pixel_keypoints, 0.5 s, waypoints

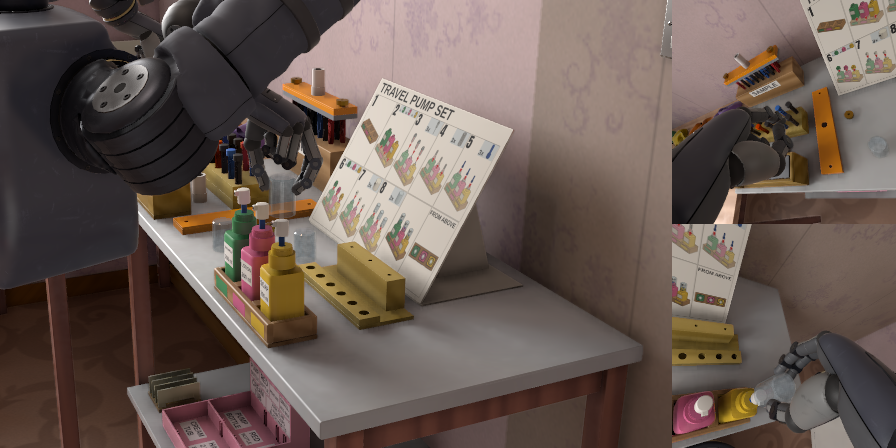R -71 -55 1265, 0 94 33, 99 5 -15, 28, tips 15 26 124, 24 69 125, 6 69 125, -10 43 56, -22 42 51. L -287 -217 1597, -1 94 33, -67 24 -70, 0, tips 33 -78 95, 29 -110 121, 5 -41 64, -10 -38 59, -22 -37 55. Base. Camera 1413, 1 -94 -34

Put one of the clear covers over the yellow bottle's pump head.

R442346511432479510456481512t501515496i499493498m500493498r500500500l501499500 L321189500t501499500i500500500m500500500r500500500l500500500 B499500500
